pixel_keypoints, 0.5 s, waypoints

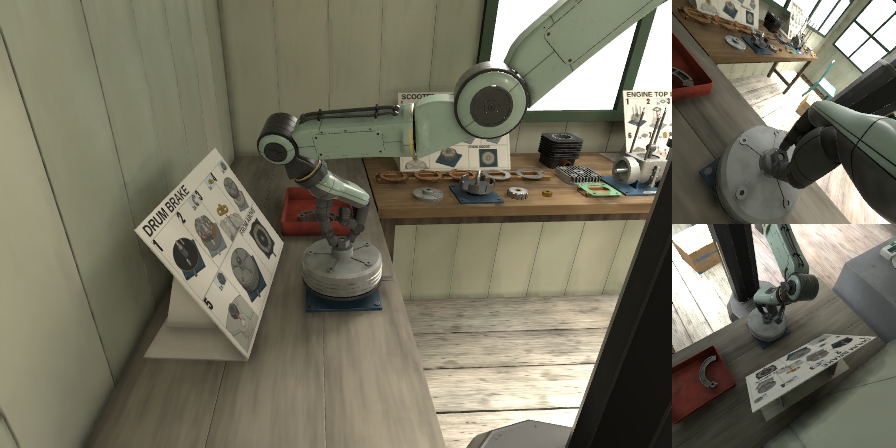R 13 27 917, 0 89 46, 93 -17 32, 10, tips 19 36 149, 21 77 150, 8 54 76, -13 52 67. Camera 575, 0 -89 -45

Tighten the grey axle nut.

R505439502498520499513515503t501494500i500505500m500500500r500499501
